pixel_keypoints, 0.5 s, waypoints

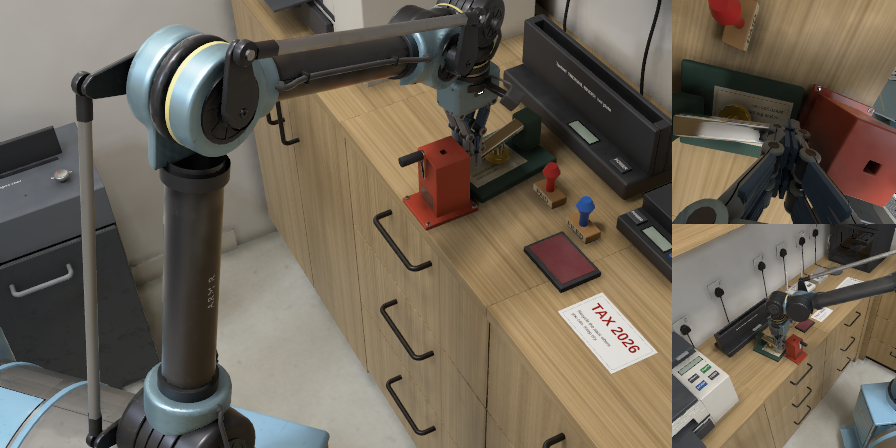R 209 -116 1614, 8 72 69, -83 42 -35, 0. Camera 1911, -8 -72 -69

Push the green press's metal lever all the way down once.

R631319513635404512625412512
